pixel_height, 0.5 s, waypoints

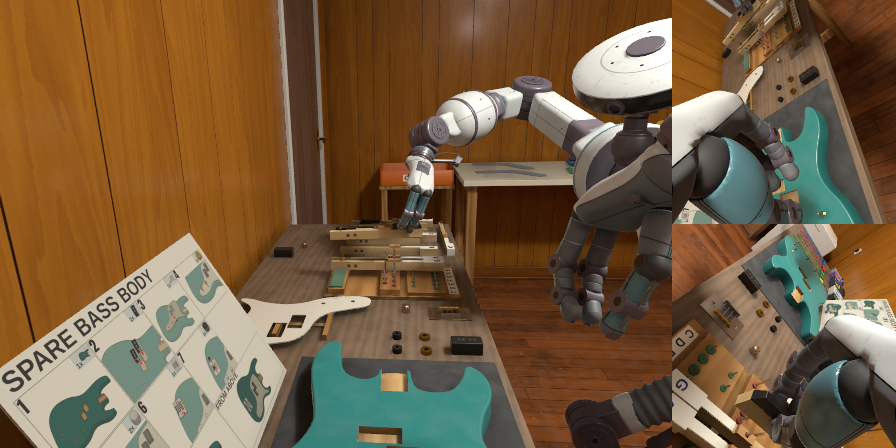R 167 337 1154, -37 93 -1, -11 -6 -99, 5, tips 21 46 153, 34 71 154, 9 72 155. L 256 226 432, -28 94 -20, 22 -14 -97, 20, tips 21 -38 153, 34 -78 154, 9 -78 155. Base. Camera 490, -1 28 96, 100 4 0

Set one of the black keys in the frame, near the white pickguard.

R408245122498501508495t502519493i498491497m499491496 L597310264500500500501t500500500i500500500m500500500 B500500500
